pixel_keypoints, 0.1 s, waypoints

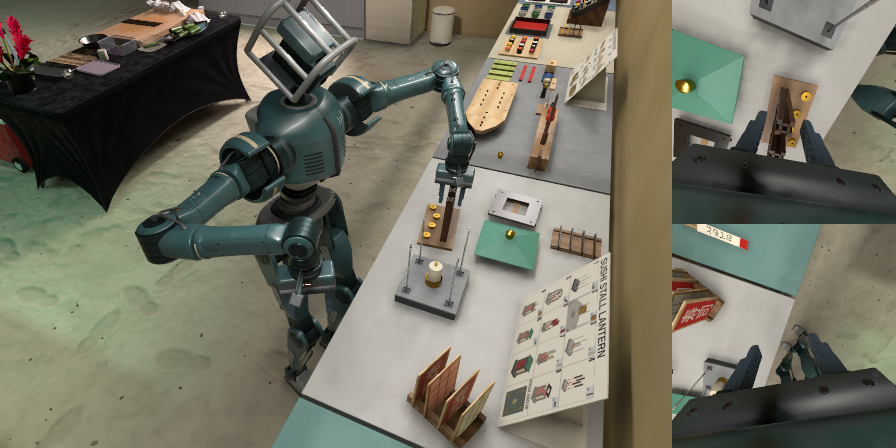R -55 180 951, 4 74 67, -99 10 -5, 66. L 364 -76 1421, 4 74 67, -95 -19 26, 48. Base. Camera 1086, -4 -75 -66

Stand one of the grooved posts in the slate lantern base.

R469568500 L617431518601473516621479517 B500499500
